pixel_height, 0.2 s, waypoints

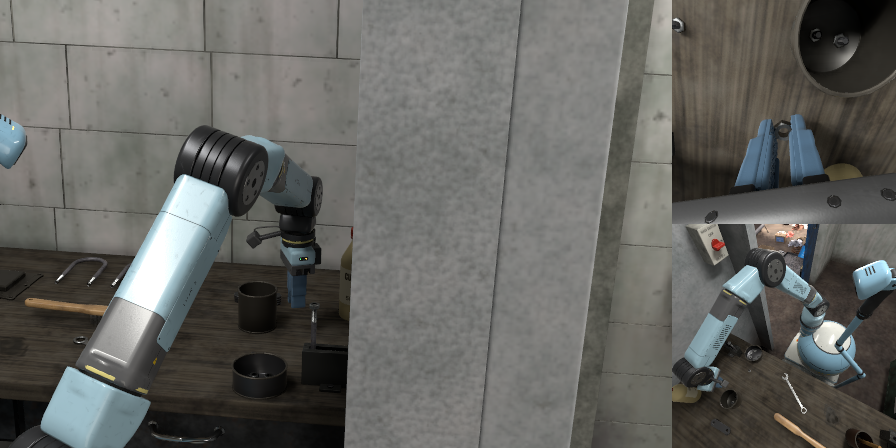R -53 805 1797, 0 100 1, -28 -1 96, 16. Camera 887, 1 34 94, 100 -3 0

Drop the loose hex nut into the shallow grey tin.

R287304092499500500484
